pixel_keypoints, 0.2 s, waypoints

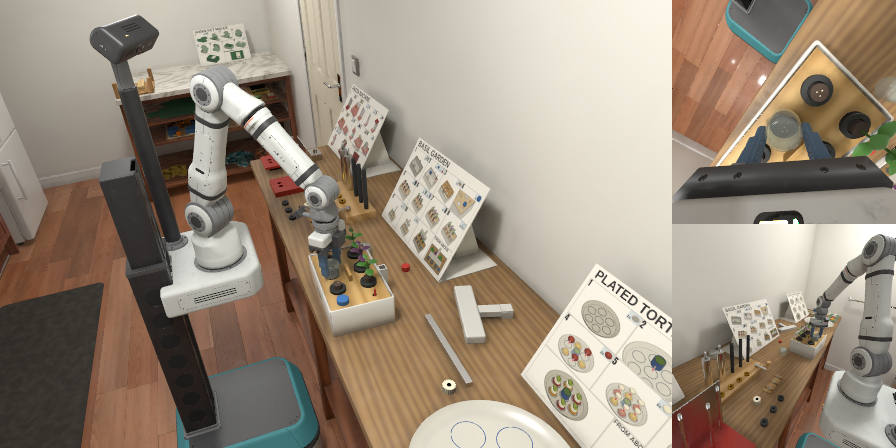R -13 113 1389, 10 86 51, 52 -48 71, 50. Base. Camera 920, -10 -85 -51

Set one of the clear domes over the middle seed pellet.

R490506501488570503500553498
